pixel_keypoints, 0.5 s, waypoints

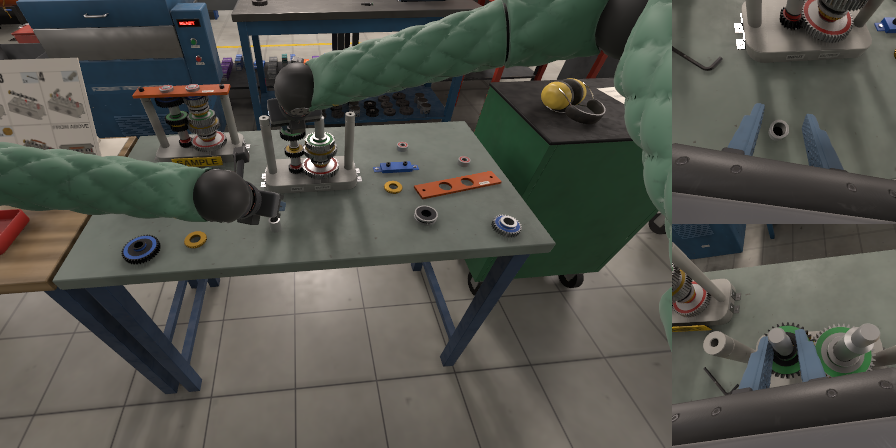R -109 -246 801, -19 0 98, 96 -19 19, 26. L -148 -44 728, 18 0 98, 97 18 -17, 44. Base. Head -6 45. Camera 575, 0 -69 -72

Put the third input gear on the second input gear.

R461344531453367530460365524 L410463500
